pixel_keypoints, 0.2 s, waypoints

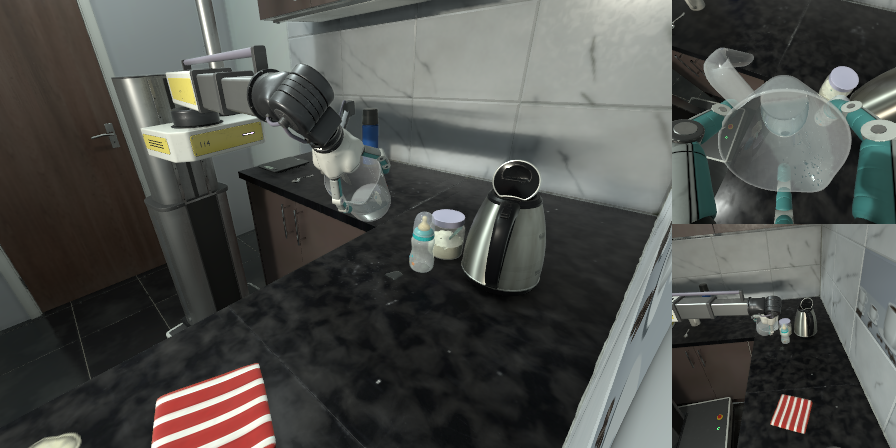R 40 -92 662, 36 33 87, 64 60 -49, 109, tips 0 -62 147, 54 31 147, -54 32 147. Camera 462, -6 -89 -45

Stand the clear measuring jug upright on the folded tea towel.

R475398470481432469519470472t500521499i464480495m537481496
